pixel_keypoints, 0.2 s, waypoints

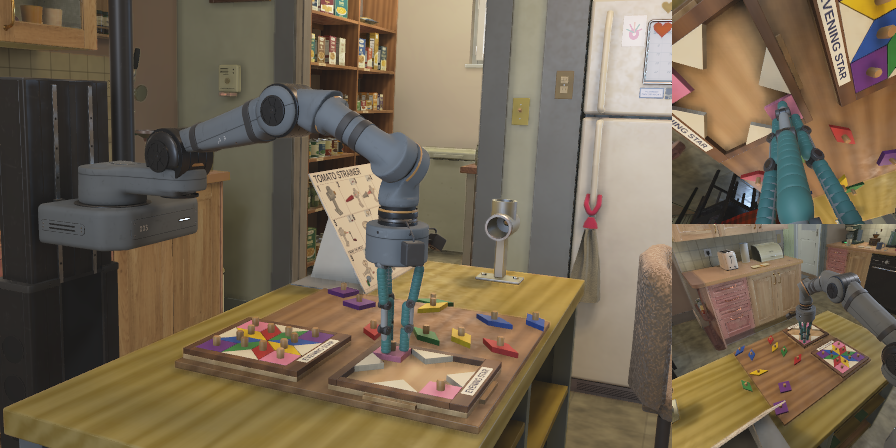R 94 194 1210, -2 98 18, -98 -6 18, 21. Base. Camera 1256, 3 -99 -17

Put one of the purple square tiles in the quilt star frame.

R558552499568660499543657499 B500500500
